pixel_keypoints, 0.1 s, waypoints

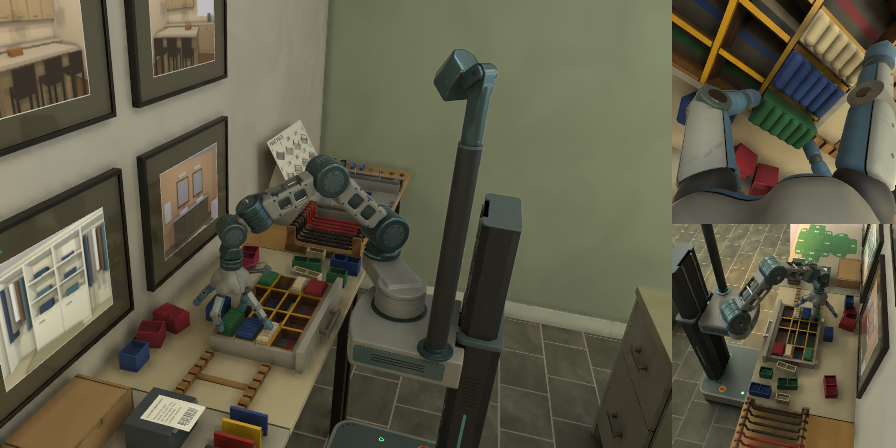R -288 254 1548, -7 90 42, -41 36 -84, 87, tips 0 -53 157, 119 0 143, 0 53 157, -115 0 145. Base. Camera 1749, 7 -91 -41

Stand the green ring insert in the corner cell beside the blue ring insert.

R395587504405630500386656508t500502500i501500500m500496500r500500500 B500500500
